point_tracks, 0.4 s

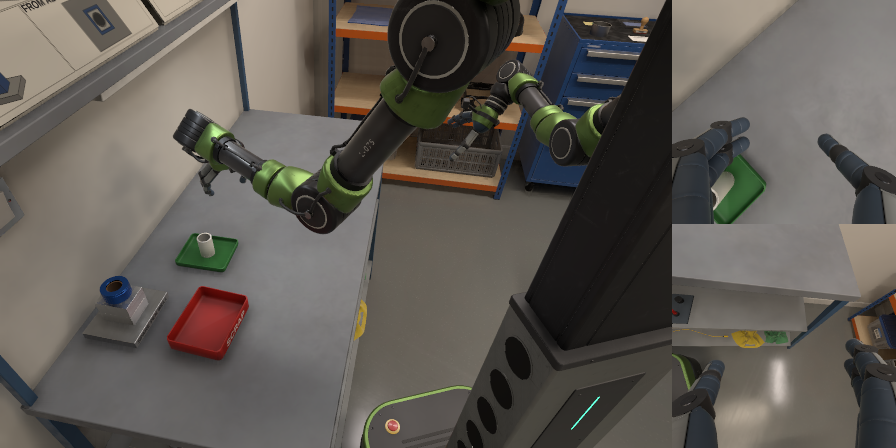R 362 -261 1324, -54 39 74, 16 -82 55, 126, tips 0 -75 146, 12 74 147, -12 74 147. L -289 -107 1137, -23 50 84, 86 -30 41, 74, tips 0 46 145, 12 -45 147, -12 -45 147. Base. Camera 796, 2 -75 -66
0: (484.4, 115.5, 1.234)
1: (452.8, 155.5, 1.284)
2: (453.3, 121.4, 1.364)
3: (0.000, -0.075, 0.146)
4: (0.012, 0.074, 0.147)
5: (-0.012, 0.074, 0.147)
10: (226.2, 153.6, 1.036)
11: (242.3, 177.7, 1.156)
12: (208.0, 187.1, 1.117)
13: (0.000, 0.046, 0.145)
14: (0.012, -0.045, 0.147)
15: (-0.012, -0.045, 0.147)
base: (0.000, 0.000, 0.000)

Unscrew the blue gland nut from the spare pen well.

0: (484.4, 115.6, 1.234)
1: (452.8, 155.5, 1.284)
2: (453.2, 121.4, 1.363)
10: (183.8, 166.8, 0.969)
11: (204.6, 193.7, 1.087)
12: (169.0, 208.5, 1.038)
13: (0.000, 0.046, 0.146)
14: (0.012, -0.046, 0.147)
15: (-0.012, -0.046, 0.147)
